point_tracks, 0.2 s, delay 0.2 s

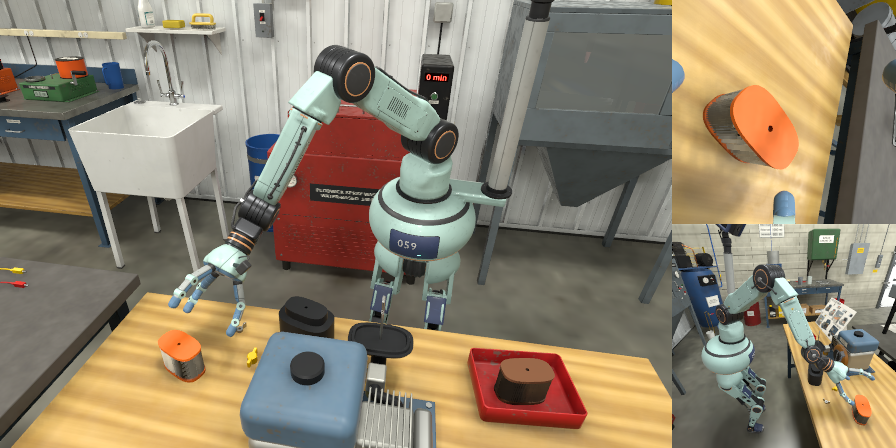R -281 182 857, -44 84 -30, -89 -46 1, 133, tips 0 -75 147, 64 37 147, -65 38 147. Base. Camera 740, 1 -86 -51
0: (228.2, 260.9, 0.893)
1: (231.1, 329.3, 0.856)
2: (164.7, 294.7, 0.857)
3: (0.000, -0.075, 0.147)
4: (0.064, 0.037, 0.147)
5: (-0.065, 0.038, 0.147)
base: (0.000, 0.000, 0.000)

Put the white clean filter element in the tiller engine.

0: (209.7, 266.8, 0.899)
1: (208.9, 335.3, 0.860)
2: (144.2, 298.1, 0.860)
